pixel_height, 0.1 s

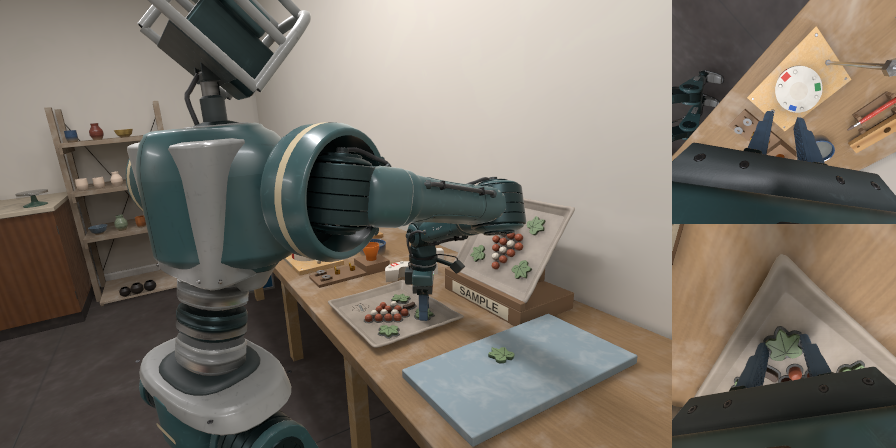R 186 509 921, 0 100 1, -26 1 -96, 45. L -160 305 1368, 1 100 0, 53 -1 85, 30. Base. Camera 528, -2 27 96, 100 8 0

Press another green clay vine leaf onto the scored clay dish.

R423310017500500500497 L297204222500500500500 B500500500
